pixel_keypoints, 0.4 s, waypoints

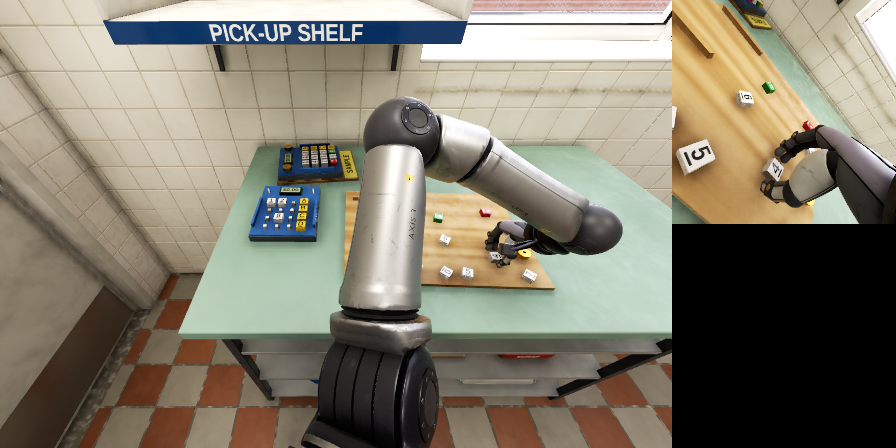R 341 65 557, 0 71 70, 7 -70 71, 32, tips 12 17 104, 20 61 105, 6 62 106, -8 34 55. Base. Head -67 45. Camera 464, 0 -71 -70

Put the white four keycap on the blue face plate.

R686481501662554510655534492t500507501i500494500m500493500r500500500
